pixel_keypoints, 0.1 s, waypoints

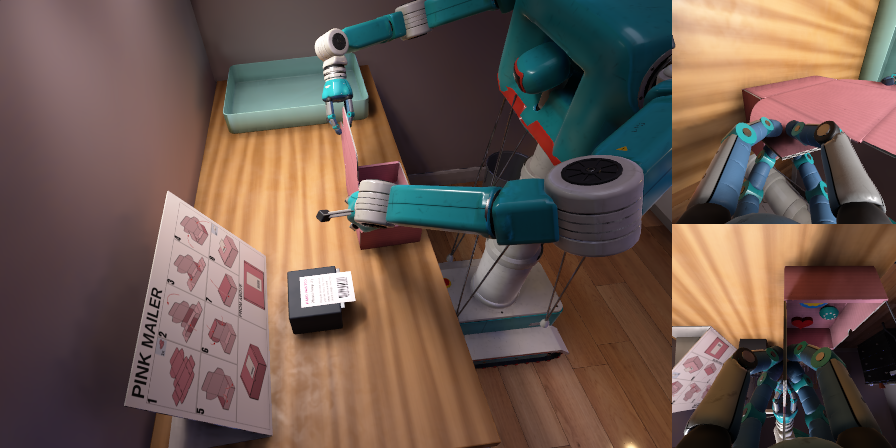R 15 -254 1047, 12 98 15, 75 1 -67, 7, tips 0 -9 124, 11 0 124, 0 11 124, -9 0 125. L 59 -24 842, -4 4 100, -80 -60 -1, 9, tips 0 12 123, 12 0 124, 0 -11 124, -12 0 123. Base. Camera 795, -6 -66 -75

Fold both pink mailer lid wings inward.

R504289500504359498509358502t500533471i457500454m500457455r540500454 L541473503525478501532485502t500500500i498500499m500502499r507500500 B499500500
